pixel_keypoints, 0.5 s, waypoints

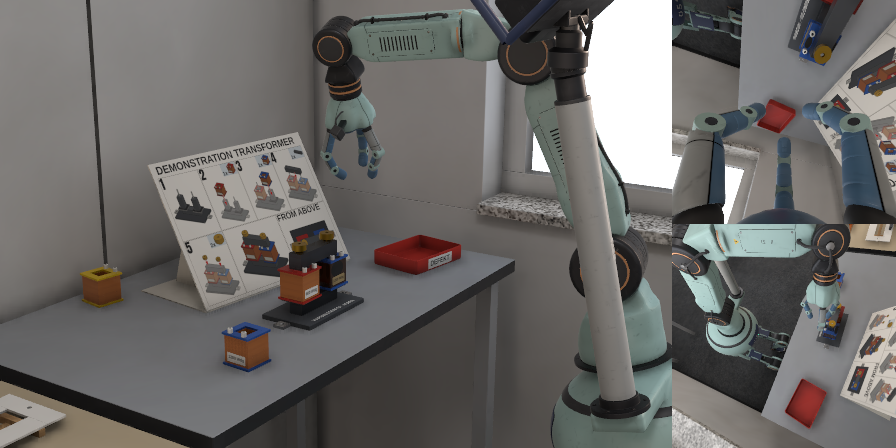R 43 -106 2012, 16 86 48, -71 -24 67, 49, tips 0 -32 147, 28 16 147, -28 16 147. Base. Camera 717, -1 -96 -28

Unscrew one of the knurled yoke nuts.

R491346501499447484487433495t500500500i500500500m500500500 B500500500
